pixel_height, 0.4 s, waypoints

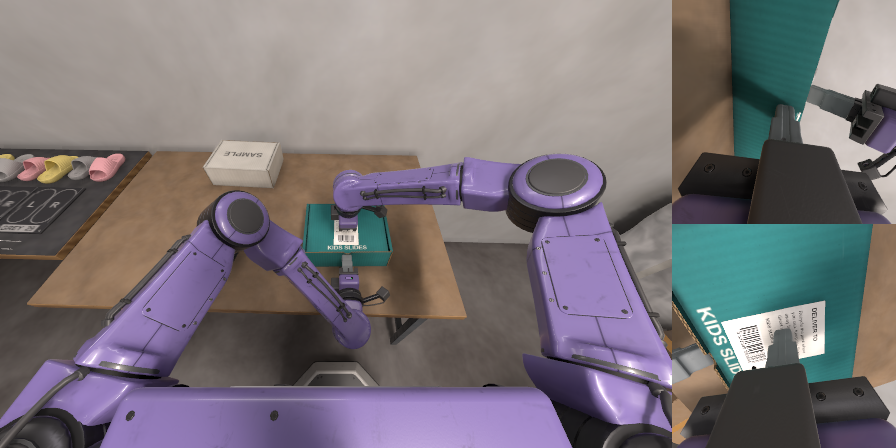R 31 567 422, -1 97 23, -1 -23 97, 0. L 32 596 320, 0 26 97, 0 -97 26, 0. Base. Head 0 53. Camera 673, 0 80 61, 100 0 0

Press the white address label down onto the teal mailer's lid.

R345234098497500500500 L346258076500500500501 B500500500
